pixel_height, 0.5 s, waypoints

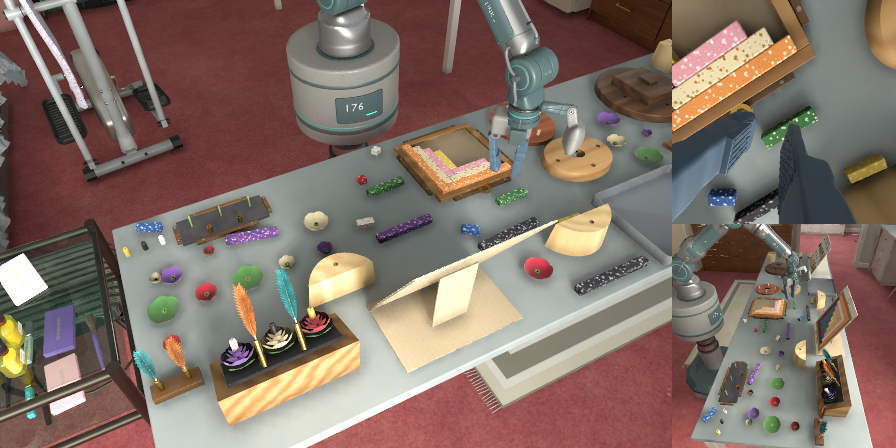R 372 779 892, 5 100 -2, 91 -6 -40, 27. Base. Camera 860, -3 73 69, 100 5 0

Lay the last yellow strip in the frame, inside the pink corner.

R563191091495571495500
